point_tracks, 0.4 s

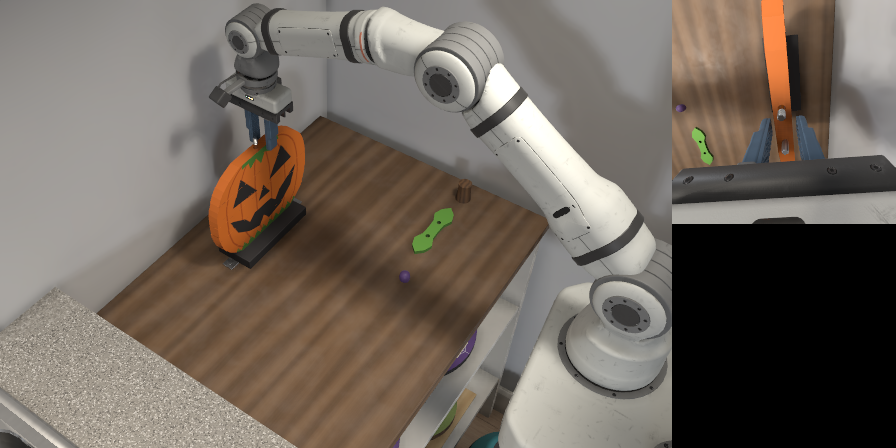R -131 -154 1432, 0 68 73, -82 -42 40, 28. Base. Camera 1168, 0 -68 -73
0: (257.0, 83.0, 1.344)
1: (272.5, 142.2, 1.422)
2: (251.8, 132.3, 1.441)
base: (0.000, 0.000, 0.000)

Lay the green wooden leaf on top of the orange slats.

0: (281.5, 67.0, 1.318)
1: (296.7, 128.6, 1.395)
2: (273.5, 117.8, 1.415)
